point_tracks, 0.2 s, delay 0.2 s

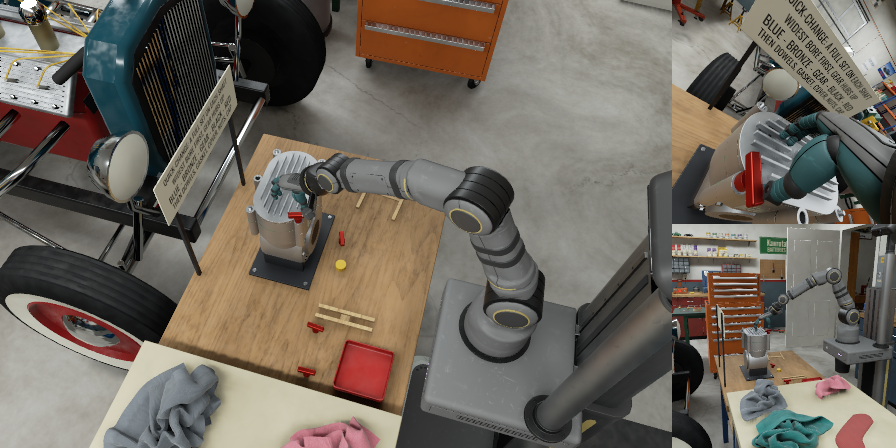R -103 -48 1261, -6 53 85, -80 -53 27, 60, tips 9 6 105, 20 78 105, 5 78 105. Base. Camera 2028, 1 -56 -83
0: (289.4, 170.2, 1.159)
1: (303.6, 211.3, 1.250)
2: (276.2, 193.0, 1.272)
3: (0.009, 0.006, 0.105)
4: (0.020, 0.078, 0.105)
5: (0.005, 0.078, 0.105)
base: (0.000, 0.000, 0.000)

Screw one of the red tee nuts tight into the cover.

0: (283.8, 179.8, 1.146)
1: (300.5, 221.9, 1.235)
2: (269.2, 200.9, 1.260)
3: (0.012, -0.005, 0.104)
